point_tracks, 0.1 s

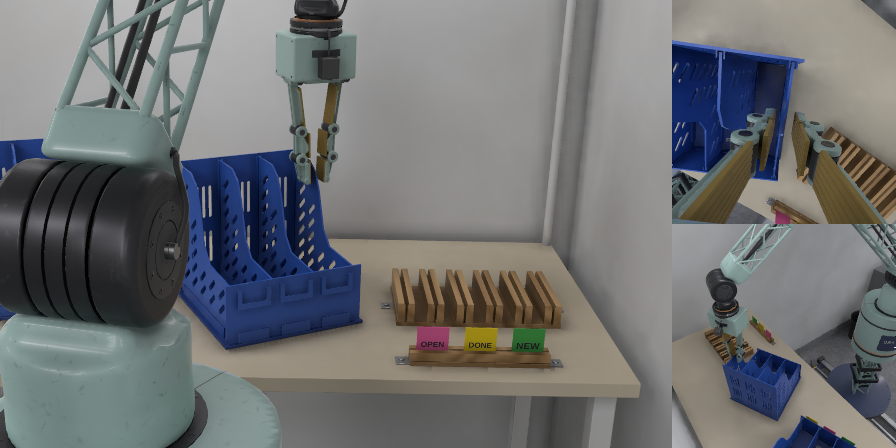R -40 -99 1690, -3 95 32, 89 -13 44, 24. Base. Camera 693, 3 -94 -33
0: (313.8, 100.8, 1.652)
1: (301.4, 168.7, 1.681)
2: (323.7, 166.2, 1.700)
base: (0.000, 0.000, 0.000)

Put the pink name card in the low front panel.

0: (313.9, 91.7, 1.646)
1: (301.5, 160.0, 1.676)
2: (323.9, 157.6, 1.695)
